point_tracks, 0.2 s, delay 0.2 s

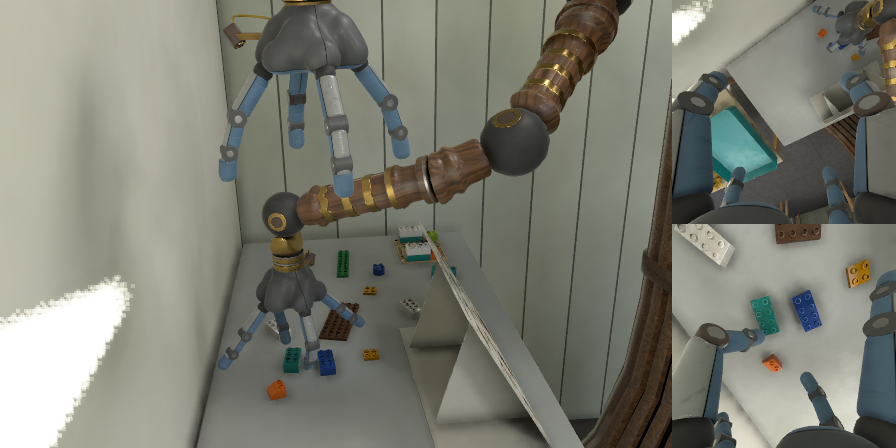R -78 244 1286, 5 93 37, 46 31 -83, 81, tips 0 -50 179, 144 0 160, 0 51 179, -146 0 157. L -23 -82 807, 5 93 37, -28 -34 90, 195, tips 0 110 179, 110 0 179, 0 -110 179, -110 0 179. Camera 769, -5 -93 -37
0: (290.4, 293.2, 1.242)
1: (284.7, 335.8, 1.328)
2: (306.1, 360.0, 1.244)
3: (0.000, -0.050, 0.179)
4: (0.144, 0.000, 0.160)
5: (0.000, 0.051, 0.179)
6: (-0.146, 0.000, 0.157)
10: (310.2, 56.2, 0.763)
11: (295.8, 136.6, 0.904)
12: (341.9, 180.8, 0.711)
13: (0.000, 0.110, 0.179)
14: (0.110, 0.000, 0.179)
15: (0.000, -0.110, 0.179)
16: (-0.110, 0.000, 0.179)

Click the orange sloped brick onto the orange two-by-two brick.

0: (273.5, 313.7, 1.199)
1: (267.2, 357.0, 1.284)
2: (290.2, 382.7, 1.202)
4: (0.146, 0.000, 0.158)
6: (-0.145, 0.000, 0.157)
10: (309.8, 56.6, 0.763)
11: (295.5, 136.8, 0.904)
12: (341.5, 181.0, 0.711)
